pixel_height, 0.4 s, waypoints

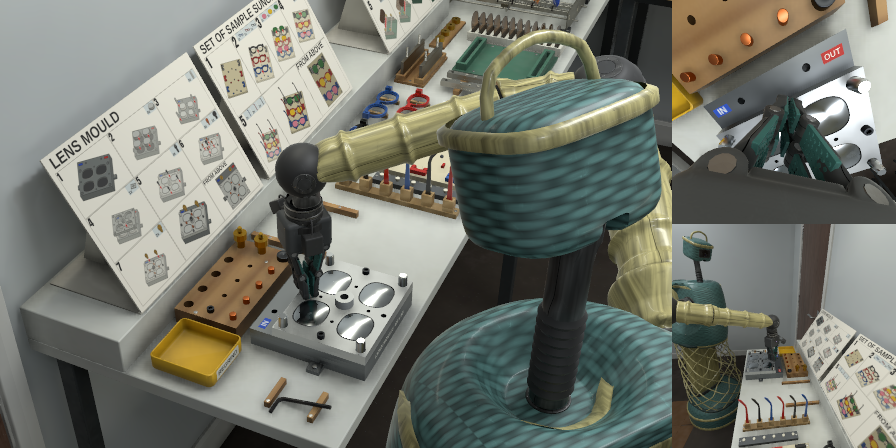R -57 1039 1254, 0 100 0, 93 0 37, 3. Base. Camera 1115, 0 59 81, 100 1 0

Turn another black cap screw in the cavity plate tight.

R305282075500596500497 B500500500
